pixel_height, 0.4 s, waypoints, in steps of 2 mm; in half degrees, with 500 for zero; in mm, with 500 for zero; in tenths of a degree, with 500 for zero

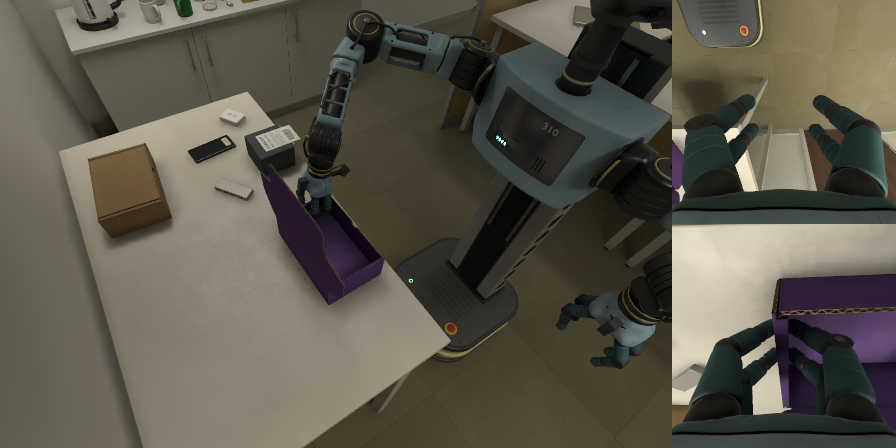R -41 772 617, -15 98 -9, 53 0 -85, 4, tips 19 -11 130, 19 9 131, -19 10 131, -19 -10 131. L 480 653 234, 0 100 1, 50 1 -86, 59, tips 18 38 131, 19 -38 131, -19 -38 131, -19 38 131. Base. Camera 1618, 2 80 59, 100 -3 0

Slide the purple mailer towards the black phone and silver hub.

R293202423500499500496t500500500i500499499m500499499r500501499 L586336482500500500501t500500500m500500500r500500500 B500500500
